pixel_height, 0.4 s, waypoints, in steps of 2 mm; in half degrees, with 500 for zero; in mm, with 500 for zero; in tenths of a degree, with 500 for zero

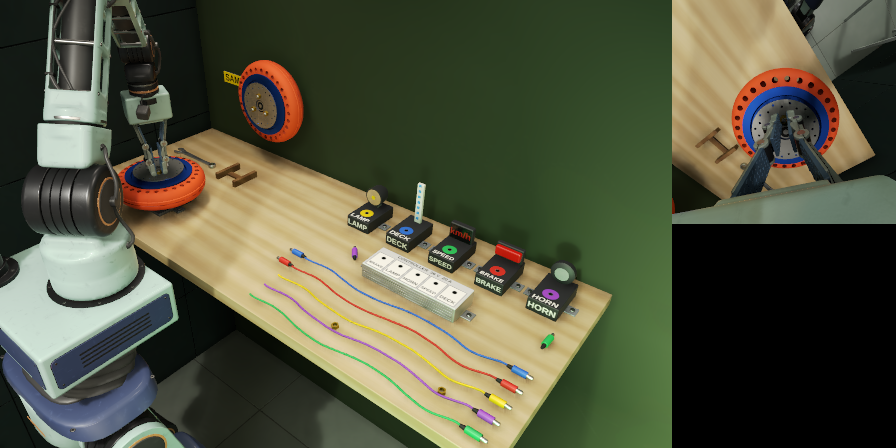R -418 625 1200, 0 100 0, -89 0 -46, 12. Base. Camera 1621, 0 55 84, 100 -1 0

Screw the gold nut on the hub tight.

R157164498500608500488 B500500500
